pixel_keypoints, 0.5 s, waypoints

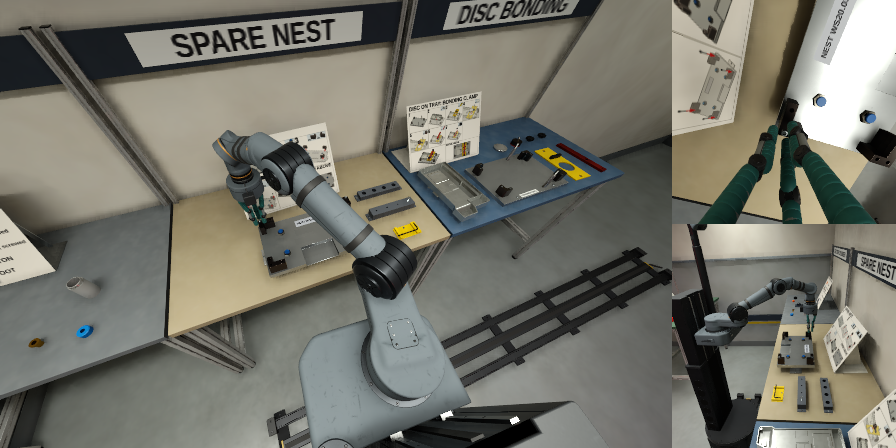R -278 -17 878, 0 62 78, 99 11 -9, 19. Base. Head -17 52. Camera 784, 0 -62 -78

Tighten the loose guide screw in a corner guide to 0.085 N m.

R414456500422489504424494496
